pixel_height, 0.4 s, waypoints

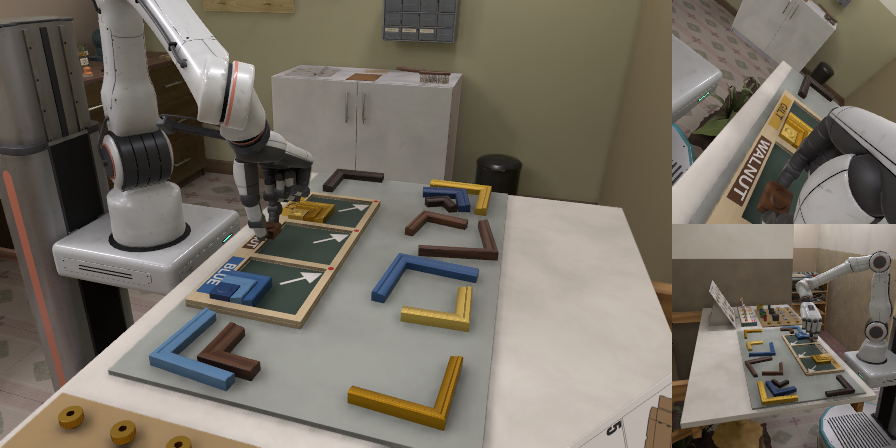R -118 398 860, 3 100 1, 31 -2 95, 16, tips 22 40 176, 22 91 178, 9 64 89, -15 61 79, -31 60 72. Base. Camera 472, 0 42 91, 100 0 0

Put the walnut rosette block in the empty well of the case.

R266227065499500502485t501518495i502483495m500500500r500501500l501500500 B500500500
